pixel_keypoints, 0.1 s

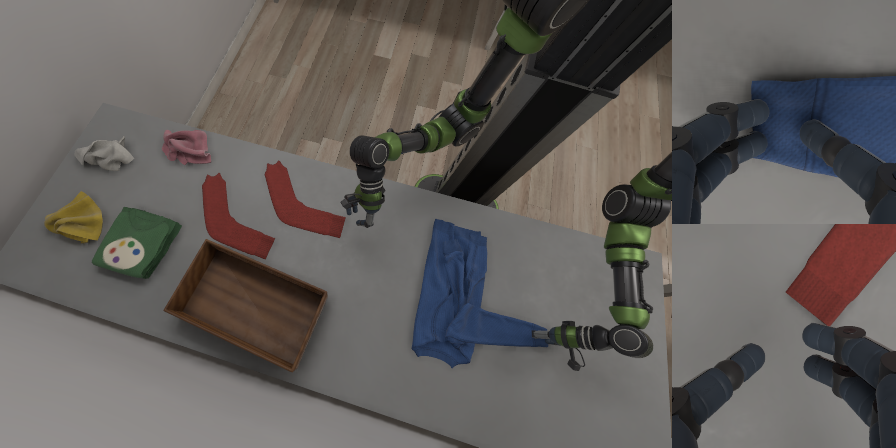R 61 -24 949, -24 43 87, -48 -83 28, 24, tips 0 -21 146, 12 20 146, -12 20 147. L 648 352 977, 0 34 94, -99 -14 5, 20, tips 0 19 145, 12 -18 147, -12 -18 146. Base. Camera 1835, 1 -34 -94

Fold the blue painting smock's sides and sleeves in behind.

R532457500524498499515476501t500500500i500500500m500501500 L731666503699666502709668503t500500500i500500501m500500501 B500500500
